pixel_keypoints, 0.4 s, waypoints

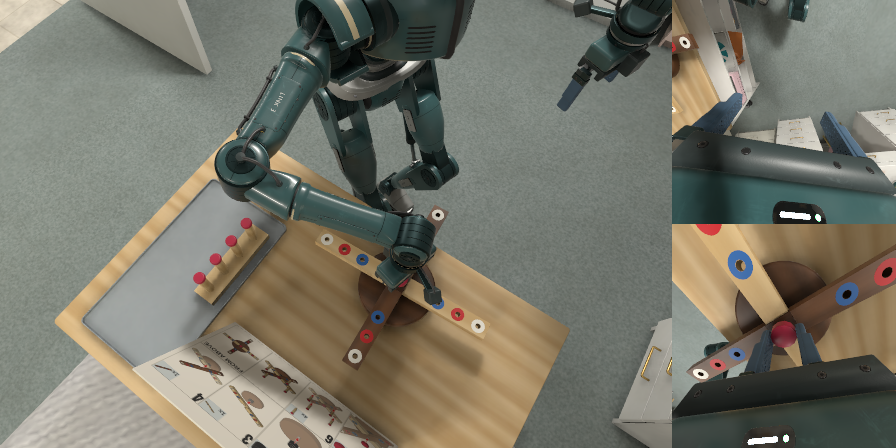R 132 110 904, 2 41 91, -77 59 -25, 33. L 470 -253 817, 2 40 91, 83 -52 21, 110. Base. Camera 965, -2 -40 -91

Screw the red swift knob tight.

R570547501573579491553575510 L787221500 B500500500
